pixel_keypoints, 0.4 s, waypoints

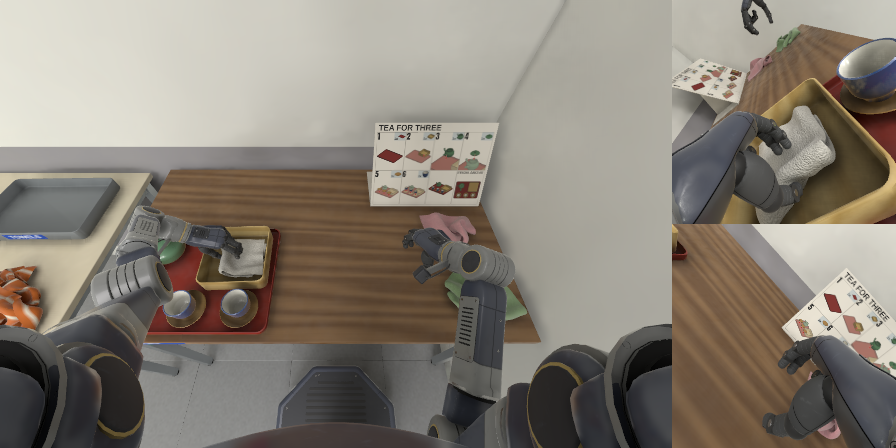R 214 87 683, -3 49 87, -30 -84 46, 59, tips 15 10 124, 24 84 125, 7 84 125, -10 41 66, -21 39 59. L -343 100 808, 23 55 80, -97 17 16, 43, tips 15 -18 124, 24 -76 125, 6 -76 125, -10 -41 66, -21 -40 59. Base. Head 0 54. Camera 765, 0 -58 -81

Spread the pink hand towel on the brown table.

R593517500585569497570526503t500500500i500499500m499499500r500500500l501500499 L368515493382546494403541493t500501500i500499500m500499500l500500500 B500500500
